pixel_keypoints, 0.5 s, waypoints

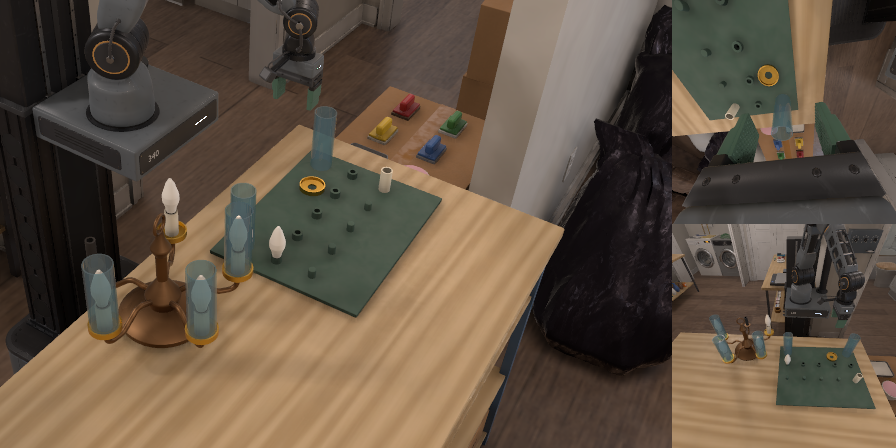R -86 -276 1881, -9 76 64, -90 -34 29, 71. Base. Camera 1259, 9 -76 -64

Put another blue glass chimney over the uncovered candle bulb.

R493242555509317557470306549 B500500500
